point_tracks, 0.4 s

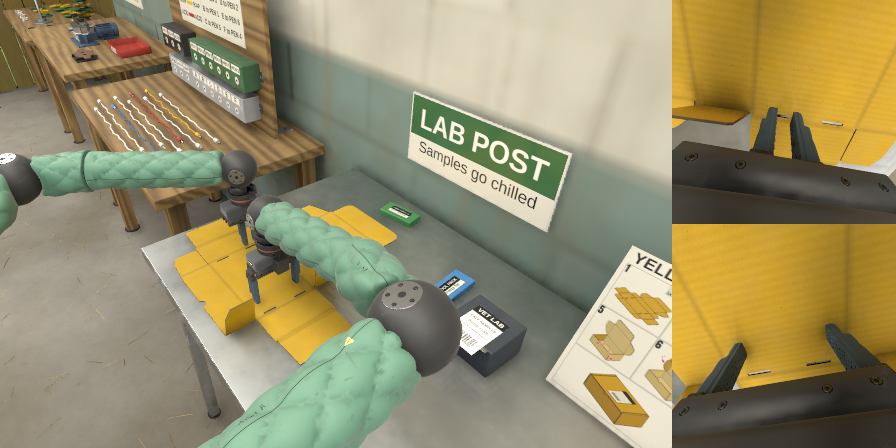R -142 151 1111, 1 81 58, 78 -38 51, 99. L -226 37 1222, 2 81 59, -83 34 -45, 18. Base. Camera 787, -1 -81 -59
0: (270.5, 247.1, 1.041)
1: (253.7, 297.9, 1.081)
2: (295.8, 275.6, 1.141)
10: (242.6, 198.9, 1.152)
11: (242.2, 239.8, 1.214)
12: (255.2, 234.7, 1.231)
base: (0.000, 0.000, 0.000)

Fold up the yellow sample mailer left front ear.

0: (270.6, 251.8, 1.049)
1: (253.7, 302.2, 1.088)
2: (295.7, 279.7, 1.149)
10: (204.0, 199.5, 1.154)
11: (205.1, 240.2, 1.216)
12: (218.9, 235.6, 1.232)
